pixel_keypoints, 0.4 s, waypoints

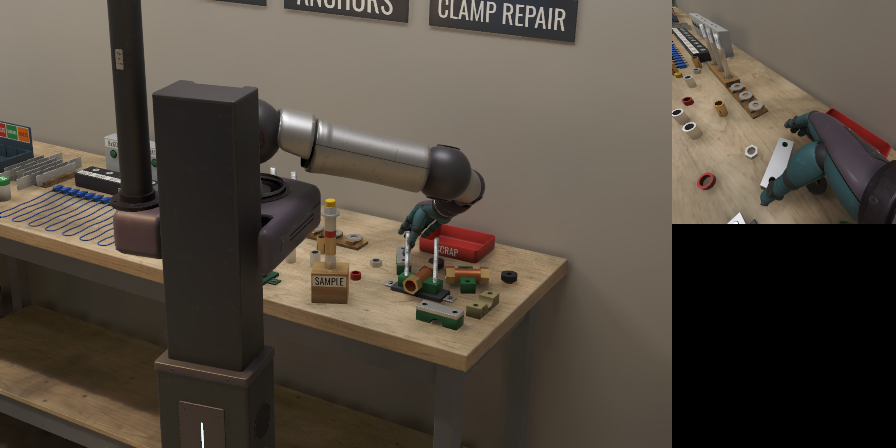R 156 38 2365, -51 80 32, 2 -37 93, 96, tips 15 -13 123, 21 106 124, 4 106 125, -12 107 122, -27 101 104. Base. Camera 969, 0 -93 -37

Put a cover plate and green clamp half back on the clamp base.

R596484505568563505567533505t500500500i500500500m500500500r500500500l499503498 B500500500
